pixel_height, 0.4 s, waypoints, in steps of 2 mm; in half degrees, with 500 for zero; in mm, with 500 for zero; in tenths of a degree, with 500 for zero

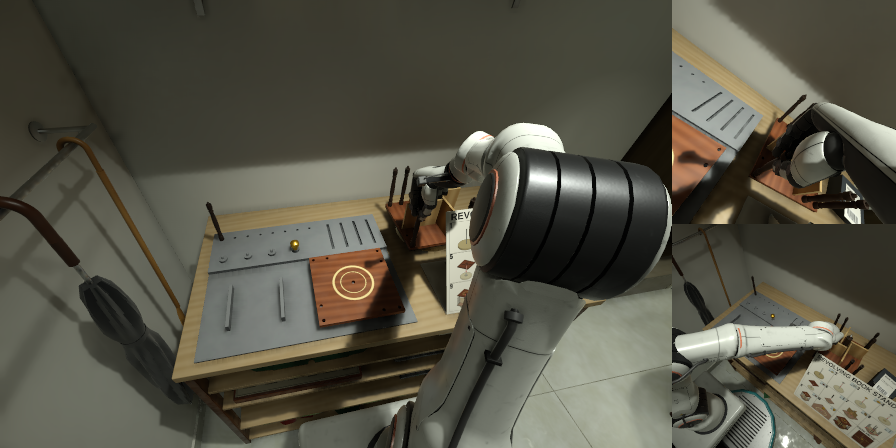R 253 551 653, 1 100 0, -19 0 98, 4, tips 21 53 176, 34 77 178, 8 79 178, -14 61 79, -31 59 72. Base. Camera 1568, 0 67 74, 100 0 0

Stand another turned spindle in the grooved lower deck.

R420212508500500500505t500497500i499503500m500503500r500500500l501500500 B500500500
